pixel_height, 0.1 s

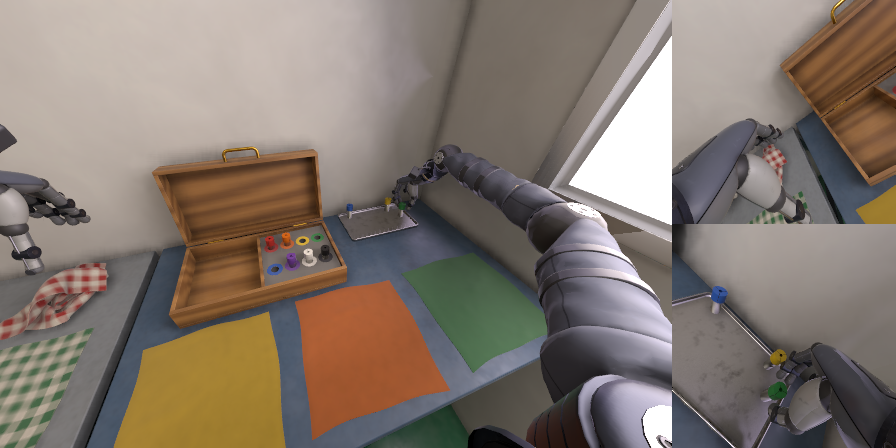R 237 421 673, 0 100 0, -51 0 86, 33, tips 15 23 124, 24 71 125, 6 71 125, -10 40 66, -21 39 59. L -423 224 259, 0 100 0, 34 0 -94, 96, tips 15 12 123, 21 -106 124, 4 -106 125, -13 -107 122, -28 -104 102. Base. Head -20 37. Camera 479, 0 61 80, 100 0 0

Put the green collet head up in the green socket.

R402204052500500500501t500500500i500501500m500500500r500500500l500500500 L057237255t500500500i500500500m500500500l500500500 B500500500
